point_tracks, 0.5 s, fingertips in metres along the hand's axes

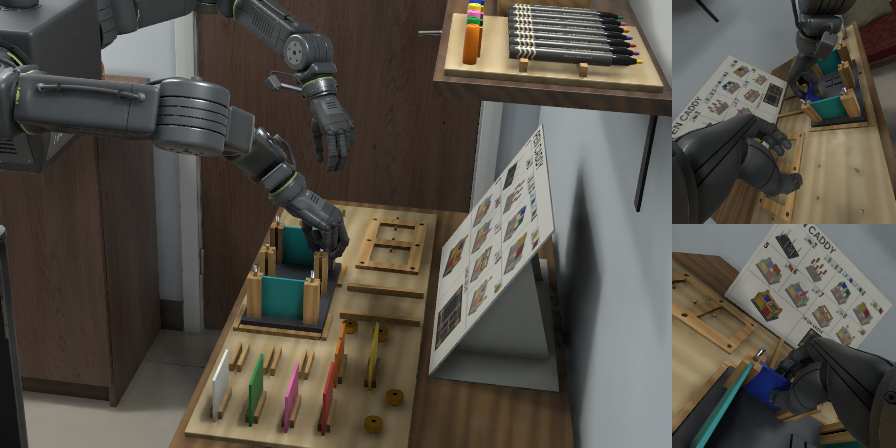R -18 44 1692, 5 87 49, 97 7 -22, 15, tips 12 26 104, 20 54 106, 5 53 105, -8 34 55, -18 33 49. L -17 -113 1831, -4 90 44, -52 -40 76, 32, tips 13 -17 104, 20 -61 105, 5 -62 106, -9 -34 55, -18 -32 50. Base. Camera 868, 4 -90 -44
0: (320.4, 185.6, 1.634)
1: (314.0, 248.7, 1.696)
2: (334.5, 250.3, 1.688)
3 thumb: (0.012, 0.026, 0.104)
4 index: (0.020, 0.054, 0.106)
5 middle: (0.005, 0.053, 0.105)
6 ring: (-0.008, 0.034, 0.055)
7 little: (-0.018, 0.033, 0.049)
10: (328.3, 97.8, 1.778)
11: (318.5, 155.9, 1.850)
12: (333.3, 165.9, 1.811)
13 thumb: (0.013, -0.017, 0.104)
14 index: (0.020, -0.061, 0.105)
15 middle: (0.005, -0.062, 0.106)
16 ring: (-0.009, -0.034, 0.055)
17 little: (-0.018, -0.032, 0.050)
base: (0.000, 0.000, 0.000)

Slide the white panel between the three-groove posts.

0: (311.7, 156.4, 1.570)
1: (303.8, 223.2, 1.632)
2: (326.8, 224.9, 1.624)
3 thumb: (0.012, 0.024, 0.104)
4 index: (0.020, 0.055, 0.106)
5 middle: (0.005, 0.054, 0.105)
7 little: (-0.018, 0.033, 0.050)
10: (328.3, 97.8, 1.778)
11: (318.5, 155.8, 1.850)
12: (333.4, 165.9, 1.811)
13 thumb: (0.012, -0.016, 0.104)
17 little: (-0.018, -0.033, 0.049)
